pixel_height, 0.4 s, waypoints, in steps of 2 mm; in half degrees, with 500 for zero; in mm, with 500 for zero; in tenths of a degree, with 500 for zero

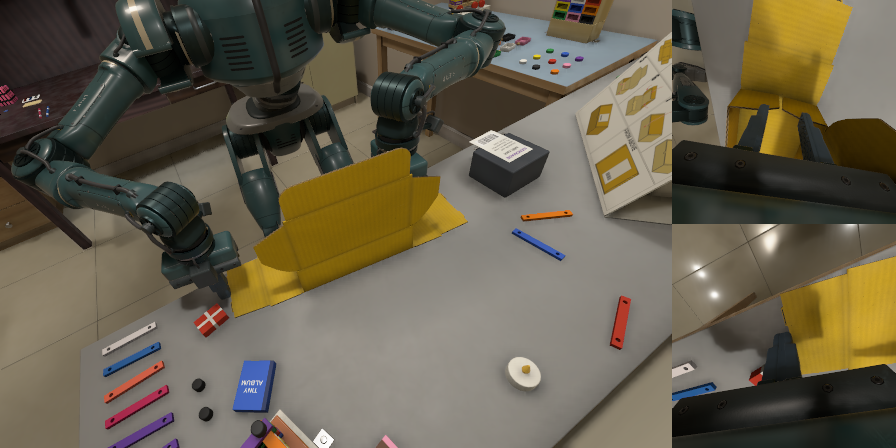R -278 481 319, -2 100 -1, 94 2 35, 0. L 59 425 444, 0 100 -3, 38 -3 -92, 38. Base. Camera 1198, -10 72 69, 99 14 0

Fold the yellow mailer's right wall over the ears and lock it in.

R223287363509499479501 L397211376503500500502 B500500500
